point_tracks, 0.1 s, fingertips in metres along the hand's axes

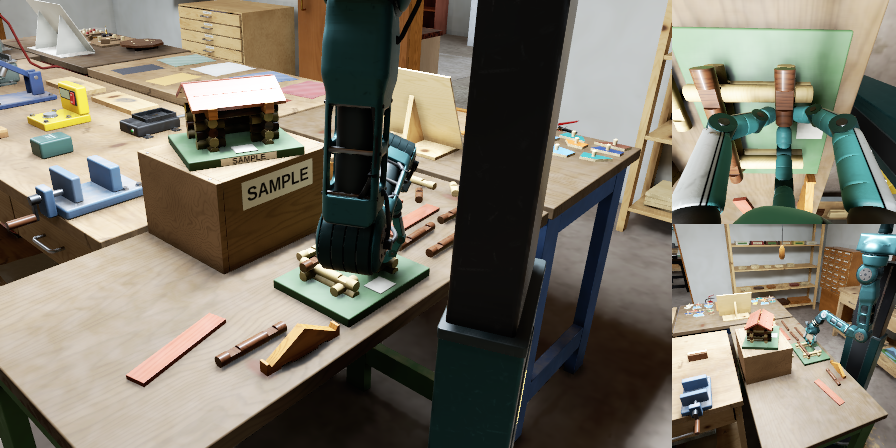R 76 60 1219, 0 90 44, 32 42 -85, 17, tips 0 -18 152, 17 10 153, -11 6 150. Base. Camera 648, 1 -90 -44
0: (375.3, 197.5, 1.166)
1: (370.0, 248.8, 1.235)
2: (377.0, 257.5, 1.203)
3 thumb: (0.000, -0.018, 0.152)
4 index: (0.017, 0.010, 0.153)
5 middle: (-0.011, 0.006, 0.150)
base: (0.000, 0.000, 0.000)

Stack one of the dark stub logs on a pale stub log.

0: (376.1, 198.4, 1.165)
1: (372.2, 251.5, 1.227)
2: (376.4, 256.7, 1.208)
3 thumb: (0.000, -0.015, 0.151)
4 index: (0.013, 0.007, 0.151)
